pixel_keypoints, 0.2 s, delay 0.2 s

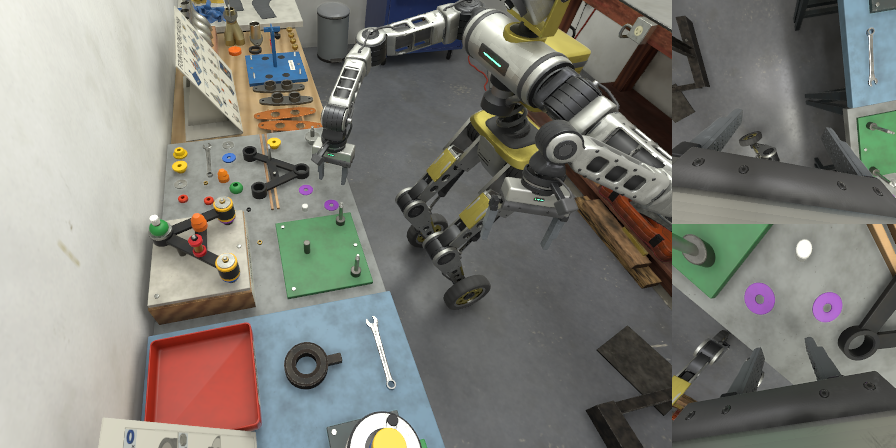R -10 -138 1129, -4 63 78, -95 -25 16, 57. L 364 28 774, -8 80 59, -98 -16 9, 110. Base. Camera 836, 3 -63 -78

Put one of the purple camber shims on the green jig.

R483376494494432488469423488 L700443500645511500710526500
